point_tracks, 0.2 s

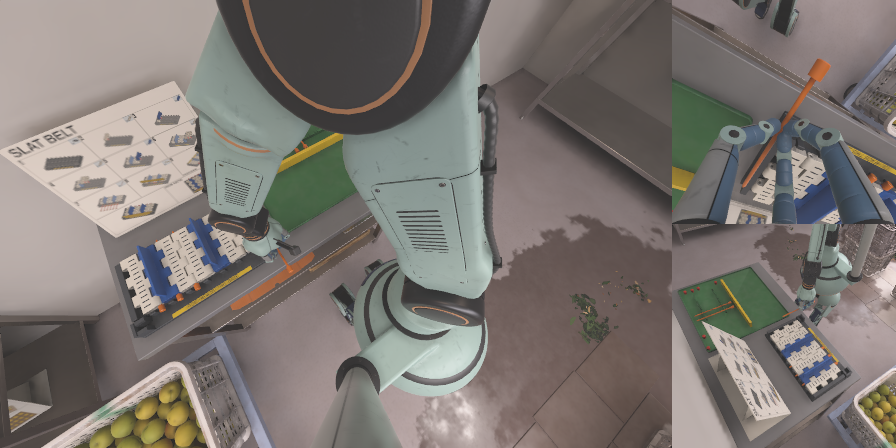R -170 66 618, 0 37 93, -83 52 -20, 2, tips 0 -13 147, 6 4 146, -6 4 145. Base. Head -34 68. Camera 1481, 0 -38 -92
0: (259.5, 232.3, 0.507)
1: (276.8, 244.6, 0.621)
2: (269.7, 248.9, 0.616)
3: (0.000, -0.013, 0.147)
4: (0.006, 0.004, 0.146)
5: (-0.006, 0.004, 0.145)
base: (0.000, 0.000, 0.000)
head: (-0.588, 1.181)

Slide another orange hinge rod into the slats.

0: (245.4, 258.1, 0.485)
1: (265.6, 266.6, 0.598)
2: (258.8, 270.8, 0.594)
3: (0.000, 0.001, 0.140)
4: (-0.002, -0.007, 0.139)
5: (0.002, -0.007, 0.138)
head: (-0.586, 1.180)
